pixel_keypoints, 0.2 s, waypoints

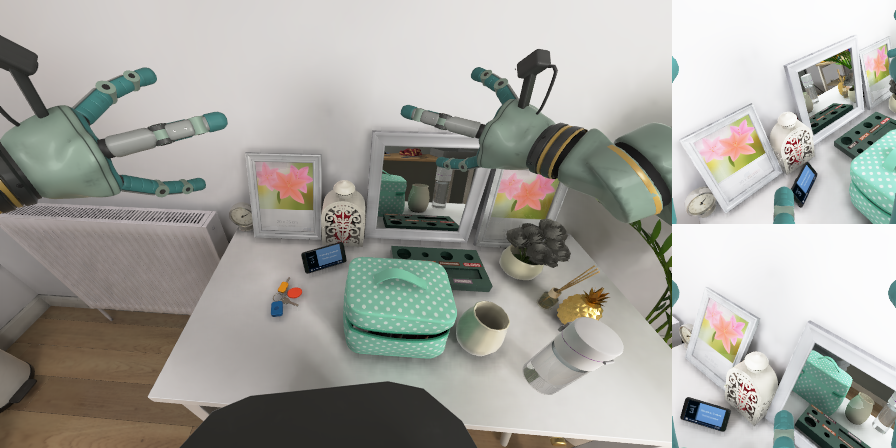R 176 -169 421, -50 -51 70, 84 -10 54, 142, tips 0 -82 147, 71 41 147, -71 41 147. L -191 -117 330, 61 -46 64, 76 10 -65, 142, tips 0 82 147, 71 -41 147, -71 -41 147. Base. Camera 1391, 0 -76 -66

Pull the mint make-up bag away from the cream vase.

R684378510579339523633362509t500512500i490494500m510494500 L231403524375353534332372505t500488500i489506500m511506500 B500500500
